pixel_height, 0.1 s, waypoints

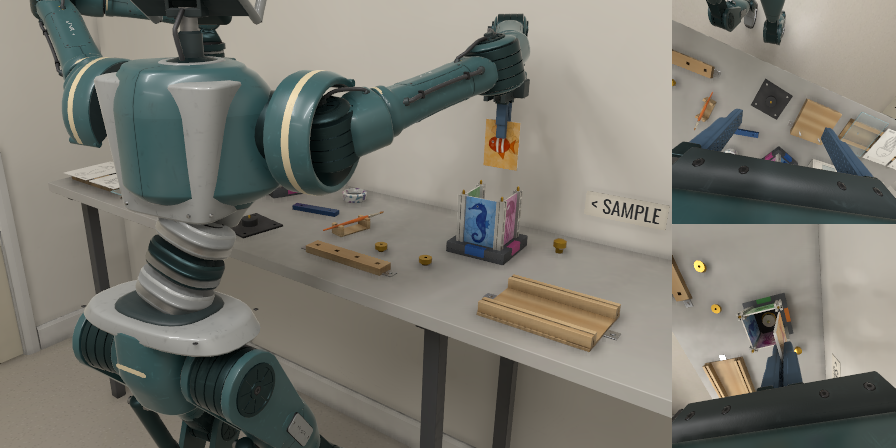R 349 308 1354, 2 100 3, 60 -3 80, 2. L -276 278 1446, 0 100 0, -87 0 50, 110. Base. Camera 562, 0 35 94, 100 1 0

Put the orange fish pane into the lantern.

R502141232497500501498 L214112285 B500500500
